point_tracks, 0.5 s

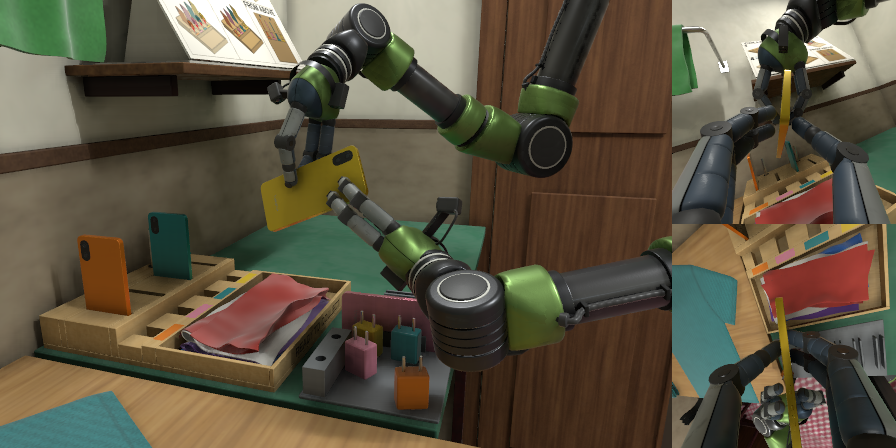R -54 -63 703, -23 97 1, 48 11 87, 2, tips 0 -9 145, 12 10 146, -12 10 146. L 16 -35 663, -64 -62 45, 45 17 88, 17, tips 0 17 145, 12 -17 146, -12 -17 146. Base. Camera 350, -1 -97 -25
0: (315.6, 90.3, 0.702)
1: (290.3, 174.9, 0.693)
2: (299.3, 177.9, 0.713)
3: (0.000, -0.009, 0.145)
4: (0.012, 0.010, 0.146)
5: (-0.012, 0.010, 0.146)
10: (414.0, 256.7, 0.609)
11: (353.7, 198.6, 0.679)
12: (341.1, 192.5, 0.647)
13: (0.000, 0.017, 0.145)
14: (0.012, -0.017, 0.146)
15: (-0.012, -0.017, 0.146)
base: (0.000, 0.000, 0.000)

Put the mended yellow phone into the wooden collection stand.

0: (315.7, 89.8, 0.702)
1: (291.0, 174.6, 0.694)
2: (299.1, 177.3, 0.712)
3: (0.000, 0.010, 0.135)
4: (0.012, -0.008, 0.138)
5: (-0.012, -0.008, 0.137)
10: (409.0, 252.1, 0.612)
11: (349.5, 194.9, 0.683)
12: (336.6, 188.5, 0.650)
13: (0.000, 0.018, 0.145)
14: (0.012, -0.016, 0.147)
15: (-0.012, -0.017, 0.147)
